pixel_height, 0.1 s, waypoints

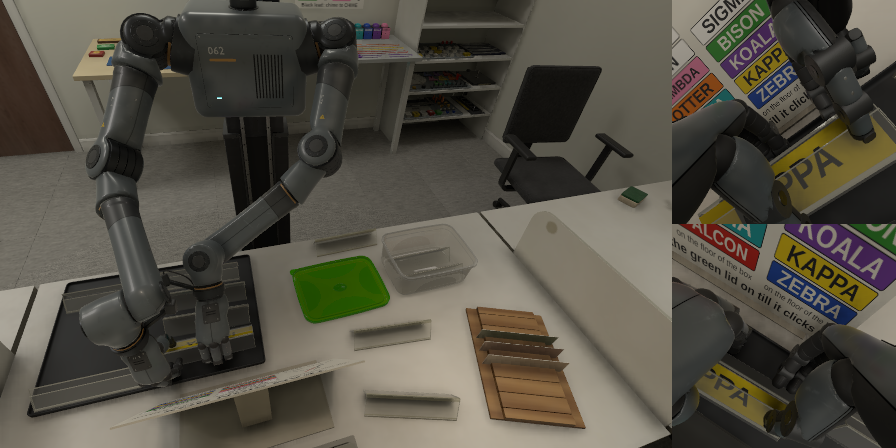R -304 773 384, 0 79 61, 27 59 -76, 25, tips 17 24 123, 25 63 124, 6 68 124, -13 41 61. L -226 788 407, 1 100 -3, -30 4 95, 60, tips 17 15 121, 25 -61 124, 6 -62 125, -14 -62 121. Base. Camera 814, 5 68 73, 100 -7 0

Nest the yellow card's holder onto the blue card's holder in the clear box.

R172355040499500500485t501509499i499498500m500498500r500500501 L212350025500500500493t498495501i500505498m500505498r500505498 B500500500
